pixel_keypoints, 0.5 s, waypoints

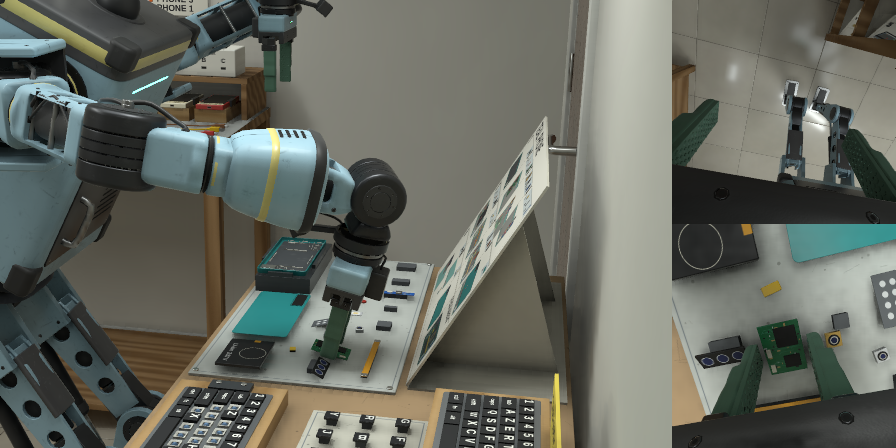R -3 151 1330, -24 91 32, 18 -29 94, 40. L -107 -266 1898, -1 96 29, -17 29 -94, 110. Base. Camera 1405, 1 -96 -29

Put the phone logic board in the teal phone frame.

R519550501 L441186500 B500500500
